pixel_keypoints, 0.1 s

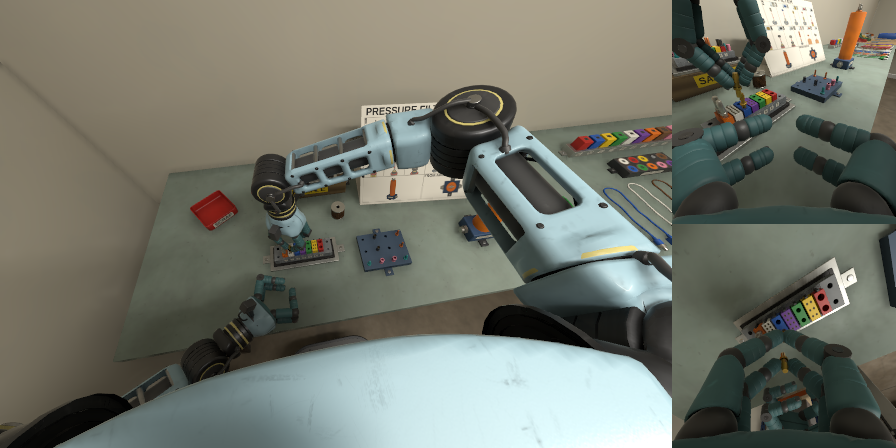R -111 43 576, 0 55 84, 94 30 -19, 0, tips 19 -7 130, 19 6 130, -19 11 131, -19 -10 131. L -108 150 551, 63 -52 57, 76 55 -34, 20, tips 19 18 109, 19 -18 109, -19 -18 109, -19 18 109. Base. Head -11 58. Camera 623, 0 -53 -85

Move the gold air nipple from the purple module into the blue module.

R446485511453522511460525511t500501499i500498499m500495498r500505498 L414645500460595502451583498t500500500i500500500m500500500r500500500 B500500500
